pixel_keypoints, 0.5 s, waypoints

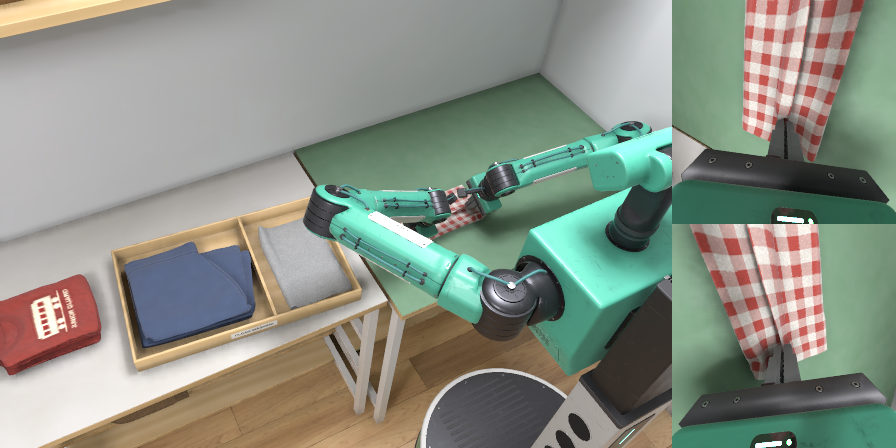R 401 -58 1836, -21 29 93, -39 -90 19, 2. L 211 16 1766, -20 29 93, 39 90 -20, 2. Base. Camera 2166, 3 -64 -76

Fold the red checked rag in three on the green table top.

R649450501633474501631468500 L586488501572511501571505500 B500500500
